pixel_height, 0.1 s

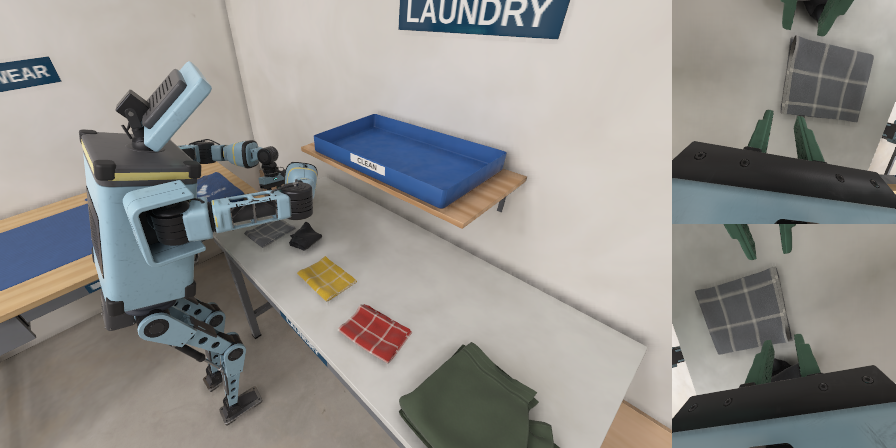R -231 776 1154, -27 96 10, 70 13 70, 30. L -311 778 1246, 6 96 -28, -76 -13 -64, 30. Base. Camera 860, -3 59 80, 100 6 0

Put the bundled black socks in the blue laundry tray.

R291211084500500500500 L276201082500500500500 B500500500
